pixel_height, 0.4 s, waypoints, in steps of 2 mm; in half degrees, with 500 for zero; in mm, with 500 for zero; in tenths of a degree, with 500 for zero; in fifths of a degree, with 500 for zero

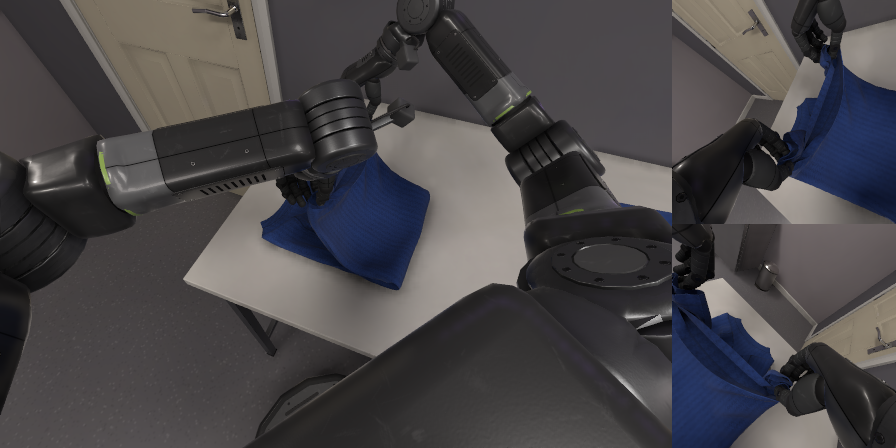R 52 402 543, 10 99 -2, -98 10 19, 3, tips 16 41 122, 20 60 125, 4 59 125, -12 55 122, -28 57 109. L -29 403 334, 6 99 -8, 51 -10 -85, 2, tips 16 -42 123, 21 -58 125, 4 -59 125, -13 -54 122, -27 -55 110. Base. Head -31 54. Camera 1424, 0 82 57, 100 0 0

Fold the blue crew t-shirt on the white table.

R370122511500500500497t500510496i500491497m500497499r500500500l500500500 L330200511500500500498t501490496i499509497m500505498r500499500l500499500 B518514500 E501500
